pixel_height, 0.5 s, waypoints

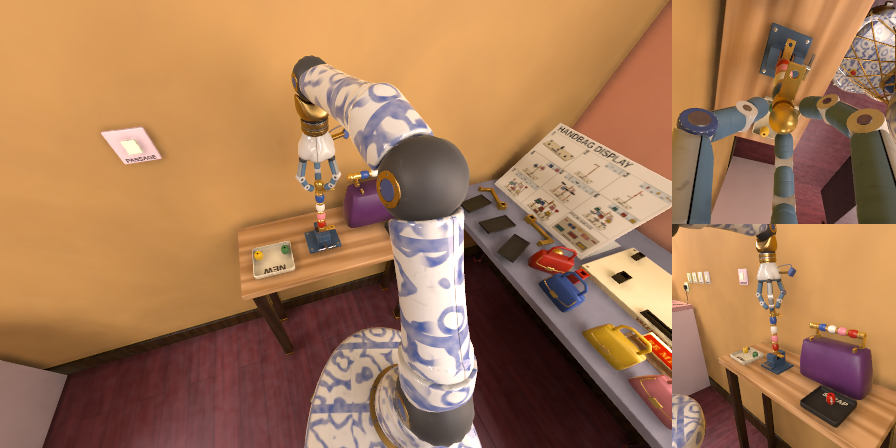R -46 419 510, 0 100 1, 11 1 -99, 32, tips 0 -24 147, 21 12 147, -21 12 147. Camera 674, 0 76 66, 100 0 0

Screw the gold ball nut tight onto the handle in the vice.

R318182254500501500476t500509500i493496500m507496500
